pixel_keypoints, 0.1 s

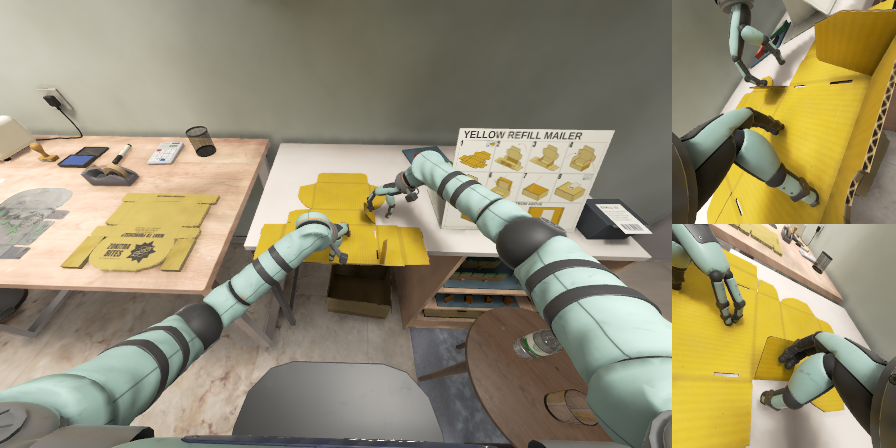R 140 -40 721, -6 77 63, -82 -40 41, 44, tips 13 11 105, 18 68 105, 3 68 105. L 12 64 678, 2 61 79, -49 69 -53, 81, tips 13 12 103, 18 -88 105, 4 -90 105. Base. Head 1 47. Camera 574, 0 -64 -77

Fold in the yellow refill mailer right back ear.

R539438502544485527528479513t500506499i500497500m500498500 L503496515496550515510517508t503497501i500499500m500502502 B500500500
